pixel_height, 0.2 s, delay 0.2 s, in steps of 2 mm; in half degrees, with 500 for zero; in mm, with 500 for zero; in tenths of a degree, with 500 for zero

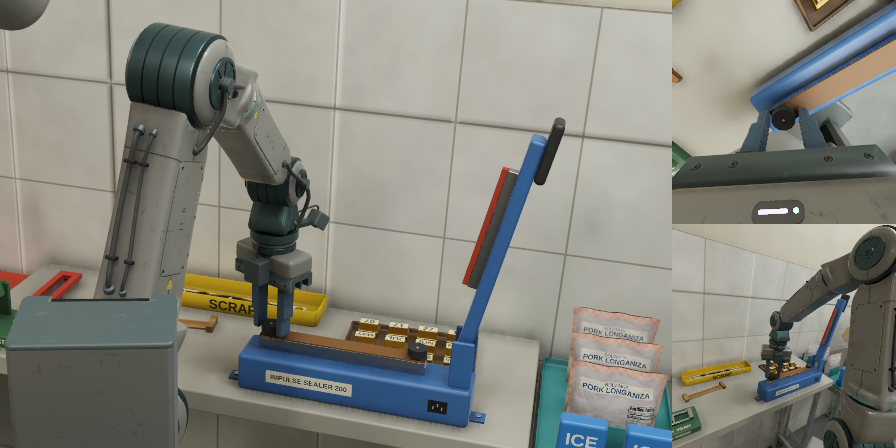R -62 660 1278, 0 100 0, 76 0 -65, 36. Base. Camera 1602, 2 36 93, 100 -5 0

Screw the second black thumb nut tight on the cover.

R271321471500386499500 B500500500
